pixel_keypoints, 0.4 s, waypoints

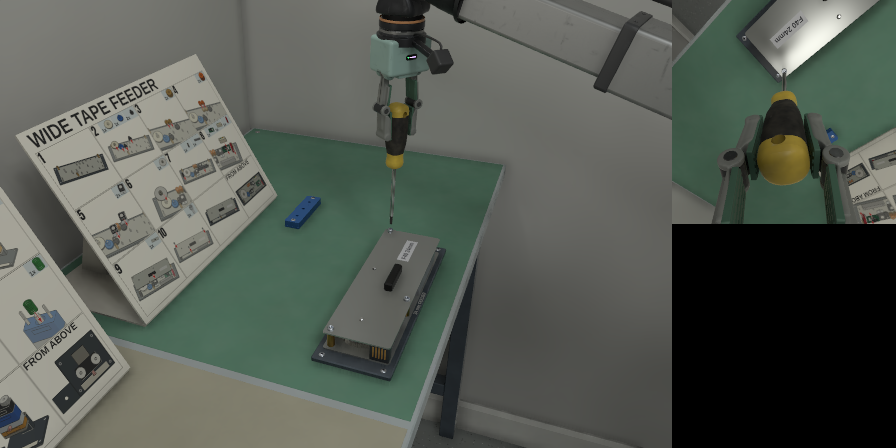R 91 -146 934, 0 87 50, -86 26 -45, 32. Base. Camera 561, 0 -87 -50

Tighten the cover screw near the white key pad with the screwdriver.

R562239503564357495553360511
